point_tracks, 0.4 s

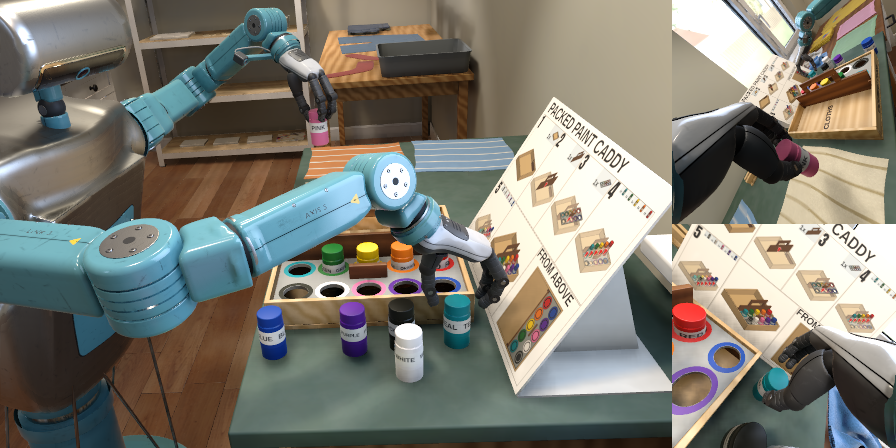R 166 97 803, 7 84 54, 100 -7 -1, 50, tips 15 14 124, 21 79 125, 4 79 125. L -39 -221 1197, 25 92 31, -66 -7 75, 30, tips 15 -23 124, 21 -67 125, 4 -68 125. Base. Camera 518, -7 -90 -42
0: (461.2, 220.6, 0.738)
1: (431.2, 296.2, 0.803)
2: (482.7, 292.6, 0.802)
3: (0.015, 0.014, 0.124)
4: (0.021, 0.079, 0.125)
5: (0.004, 0.079, 0.125)
10: (299.7, 54.6, 1.160)
11: (308.0, 114.9, 1.215)
12: (323.4, 113.3, 1.178)
13: (0.015, -0.023, 0.124)
14: (0.021, -0.067, 0.125)
15: (0.004, -0.068, 0.125)
base: (0.000, 0.000, 0.000)

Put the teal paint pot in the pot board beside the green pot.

0: (461.1, 228.6, 0.742)
1: (431.8, 303.1, 0.808)
2: (482.1, 299.5, 0.807)
3: (0.015, 0.015, 0.124)
4: (0.021, 0.080, 0.125)
5: (0.005, 0.079, 0.125)
10: (299.7, 54.5, 1.159)
11: (310.2, 114.6, 1.210)
12: (321.0, 113.5, 1.184)
13: (0.016, -0.039, 0.120)
14: (0.021, -0.055, 0.122)
15: (0.004, -0.064, 0.124)
